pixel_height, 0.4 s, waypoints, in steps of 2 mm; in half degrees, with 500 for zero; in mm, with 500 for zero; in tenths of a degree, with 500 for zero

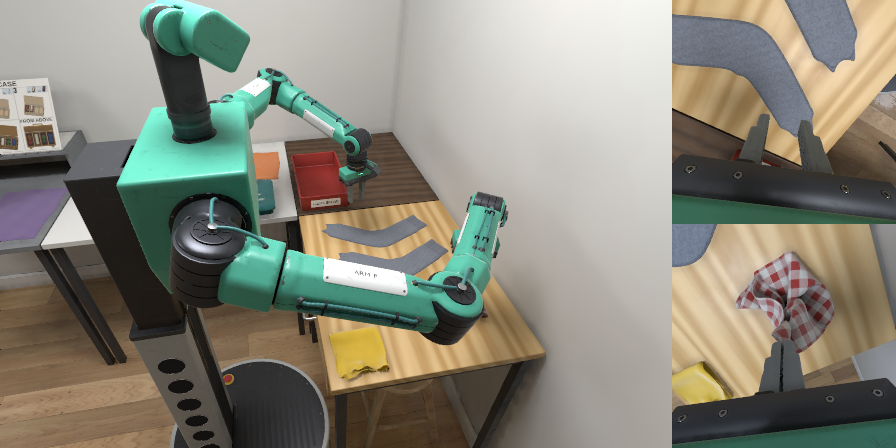R 352 760 764, -3 100 0, 99 3 -13, 1. L 64 756 1115, 0 100 1, -87 0 -50, 33. Base. Camera 1739, 0 62 79, 100 1 0

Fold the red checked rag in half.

R443234534500471498499 L355196492 B500500500
